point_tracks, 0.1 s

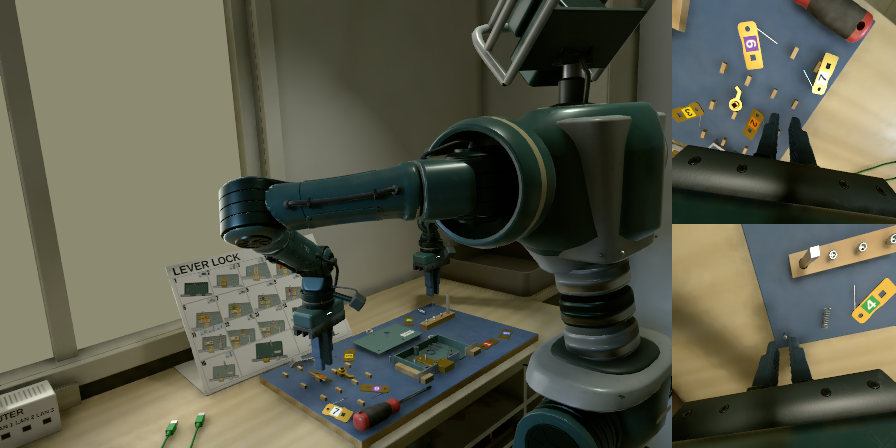R 283 196 1444, 8 98 20, -76 18 -62, 15. L -25 276 996, 7 98 19, -57 20 -79, 15. Base. Camera 550, -7 -98 -19
0: (430.2, 250.5, 1.421)
1: (435.6, 288.6, 1.455)
2: (428.0, 291.8, 1.434)
10: (317.7, 303.6, 0.973)
11: (317.4, 363.6, 0.983)
12: (327.6, 356.4, 1.010)
base: (0.000, 0.000, 0.000)

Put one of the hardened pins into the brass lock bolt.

0: (430.3, 252.9, 1.422)
1: (435.6, 290.9, 1.457)
2: (428.1, 294.1, 1.435)
10: (317.6, 303.6, 0.973)
11: (317.3, 363.6, 0.982)
12: (327.5, 356.4, 1.010)
